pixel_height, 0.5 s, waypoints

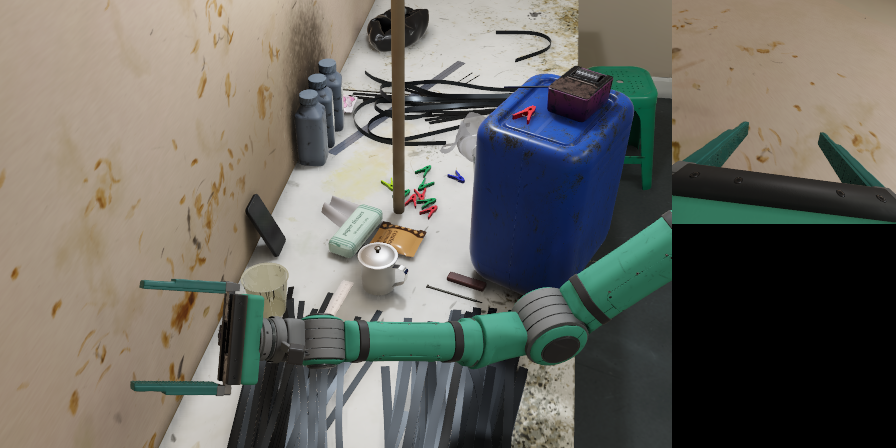R -308 791 751, -86 -42 -30, 12 -72 68, 128. Camera 1141, -3 63 78, 100 5 0

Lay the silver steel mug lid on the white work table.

R166306315466531479500
